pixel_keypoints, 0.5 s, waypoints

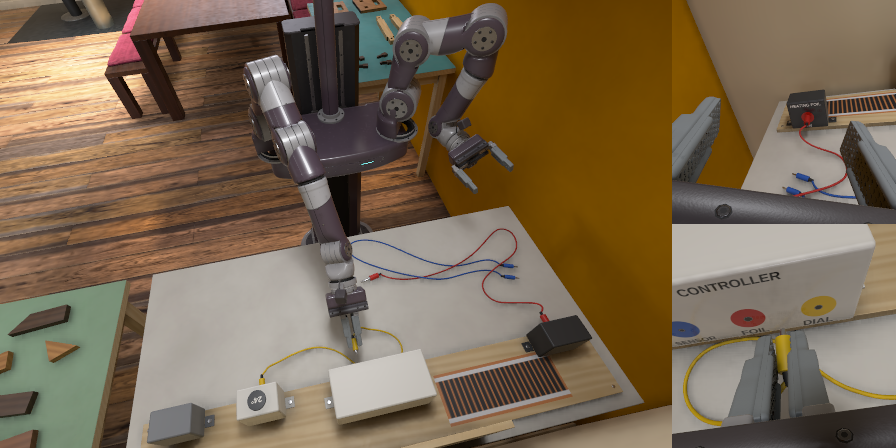R 44 285 807, 19 98 0, -98 19 -9, 13. L 409 -124 872, 41 75 -51, -82 55 14, 94. Base. Camera 897, -5 -60 -79

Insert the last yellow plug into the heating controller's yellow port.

R507600500521671499513673501 L625386500 B500462500
